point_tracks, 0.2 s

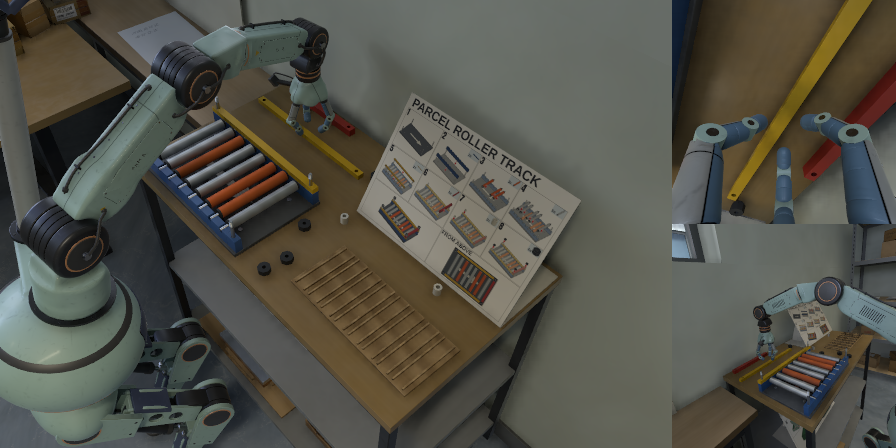R -67 -250 1651, -1 66 75, 75 -49 44, 44, tips 0 -30 147, 26 15 147, -26 15 146. Base. Camera 1108, 0 -66 -75
0: (307.5, 85.2, 1.561)
1: (298.8, 129.5, 1.637)
2: (318.3, 118.8, 1.665)
3: (0.000, -0.030, 0.147)
4: (0.026, 0.015, 0.147)
5: (-0.026, 0.015, 0.146)
base: (0.000, 0.000, 0.000)

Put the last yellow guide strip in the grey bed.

0: (307.7, 90.2, 1.572)
1: (299.1, 134.0, 1.648)
2: (318.4, 123.3, 1.676)
3: (0.000, -0.030, 0.146)
4: (0.026, 0.015, 0.146)
